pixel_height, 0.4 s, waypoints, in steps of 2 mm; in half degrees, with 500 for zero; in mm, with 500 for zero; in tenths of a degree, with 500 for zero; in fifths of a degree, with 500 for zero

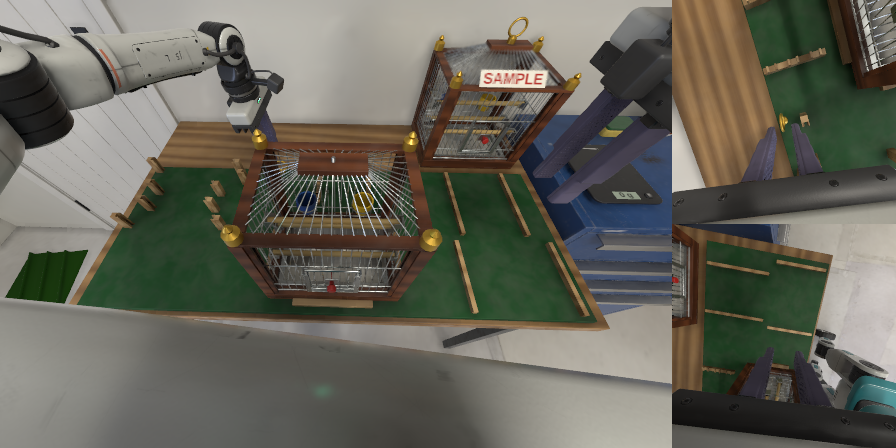R 296 245 226, 0 100 0, 0 0 -100, 34. L -168 447 519, 13 99 7, -16 9 -98, 27. Base. Head 7 57. Camera 1348, 0 84 54, 100 0 0

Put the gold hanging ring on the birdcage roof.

R555181551 L279164423501499500500 B500500500 E500500
